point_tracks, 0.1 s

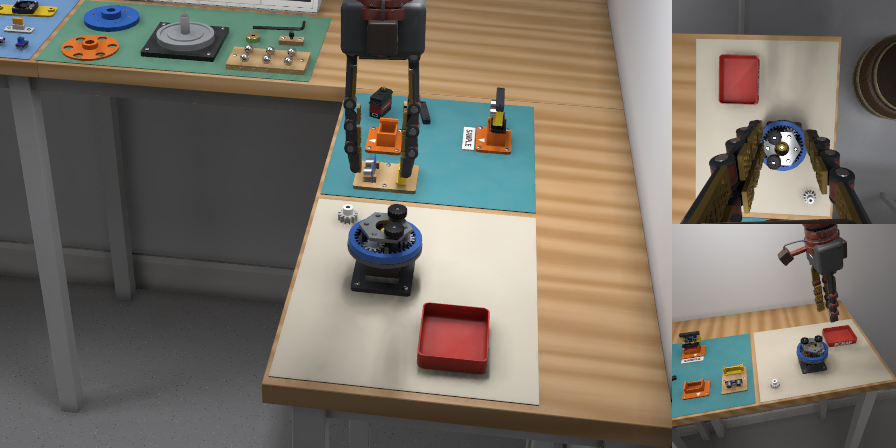R 52 -81 1289, 0 92 39, -100 -3 6, 44. Camera 849, 2 -83 -56
0: (382.1, 50.8, 1.242)
1: (408.1, 153.7, 1.287)
2: (352.2, 152.4, 1.291)

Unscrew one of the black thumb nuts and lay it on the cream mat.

0: (398.1, 54.6, 1.263)
1: (419.5, 154.8, 1.314)
2: (368.5, 144.6, 1.335)
